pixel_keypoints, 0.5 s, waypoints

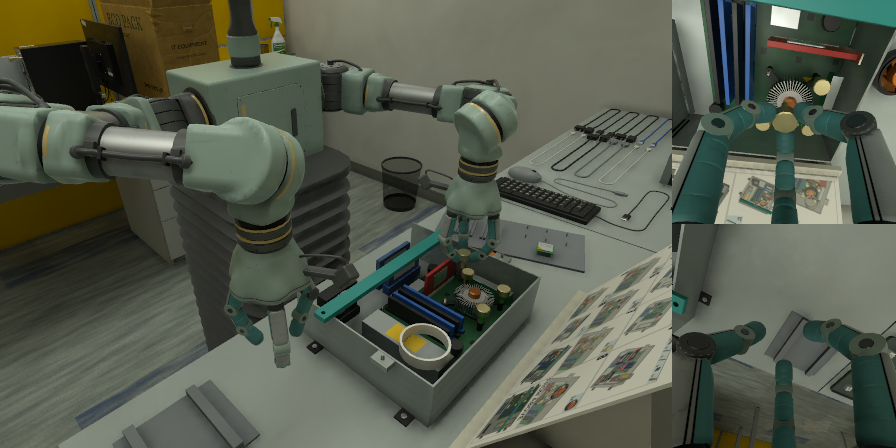R -73 144 549, 2 86 52, -71 38 -59, 41, tips 0 -28 147, 25 14 147, -25 14 147. L 230 50 784, 2 86 51, 12 -51 85, 18, tips 0 18 146, 14 -8 147, -15 -7 146. Base. Camera 587, -2 -86 -51

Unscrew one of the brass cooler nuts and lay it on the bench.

R433552501455657490430681512t500505499i494496498m506497498 L693429544685514523675517558t500483492i480512487m520511488 B500500500
